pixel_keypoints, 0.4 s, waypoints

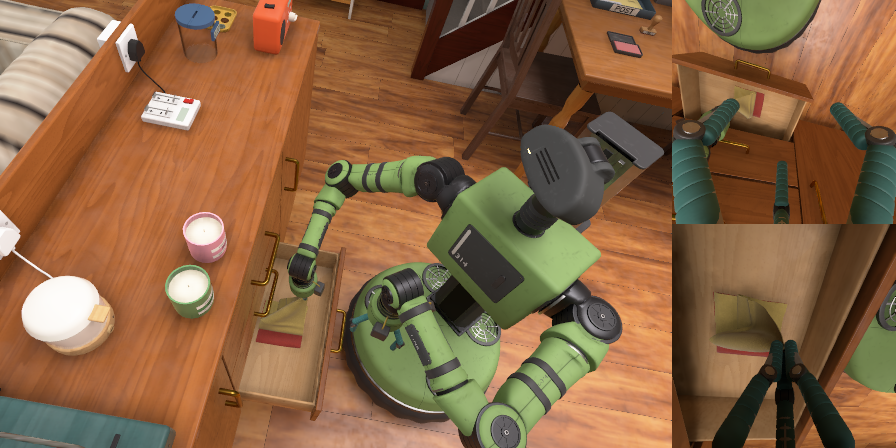R -100 226 1306, -3 48 88, 81 -51 31, 4. L 96 244 966, -13 54 83, 59 72 -37, 102. Camera 1383, 13 -54 -83

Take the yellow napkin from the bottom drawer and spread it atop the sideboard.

R468577478467600481470596479 L555617470
